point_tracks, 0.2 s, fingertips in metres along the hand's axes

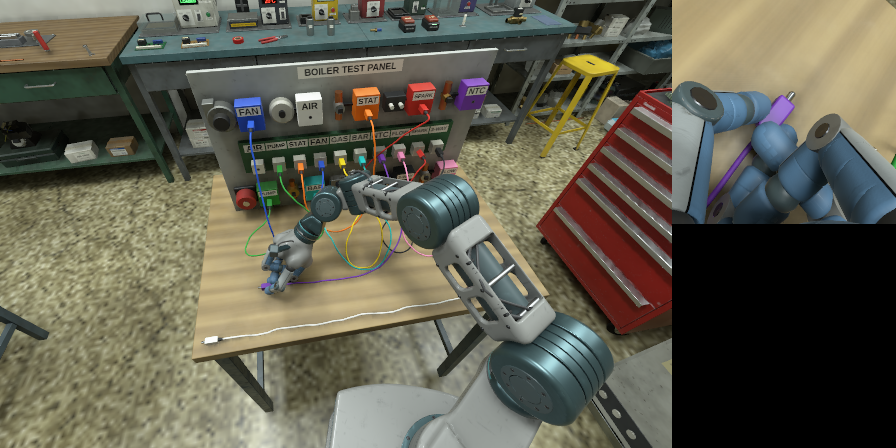R -167 145 780, -58 73 36, -19 -55 81, 0, tips 0 -26 159, -23 0 98, 0 -15 134, 0 0 150. Base. Head 9 50. Camera 698, 0 -65 -76
0: (294.2, 246.7, 0.736)
1: (269.4, 282.6, 0.772)
2: (269.2, 277.1, 0.788)
3 thumb: (0.000, -0.026, 0.159)
4 index: (-0.023, 0.000, 0.098)
5 middle: (0.000, -0.015, 0.134)
6 ring: (0.000, 0.000, 0.150)
base: (0.000, 0.000, 0.000)
head: (0.155, 0.864)

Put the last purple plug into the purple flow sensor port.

0: (294.2, 247.0, 0.737)
1: (269.5, 282.8, 0.773)
2: (269.3, 277.3, 0.789)
3 thumb: (0.000, 0.004, 0.142)
5 middle: (0.000, -0.010, 0.140)
6 ring: (0.016, 0.000, 0.137)
head: (0.154, 0.864)
